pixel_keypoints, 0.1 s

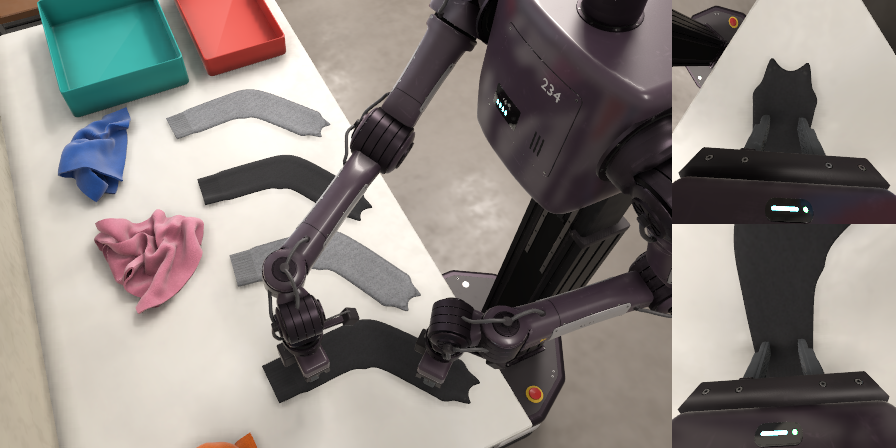R -54 263 1122, 2 55 84, 45 74 -49, 40. L 184 270 1110, 2 54 84, -48 74 -47, 40. Base. Camera 1919, -2 -54 -84

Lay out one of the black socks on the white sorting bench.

R467672503 L606680501 B500500500
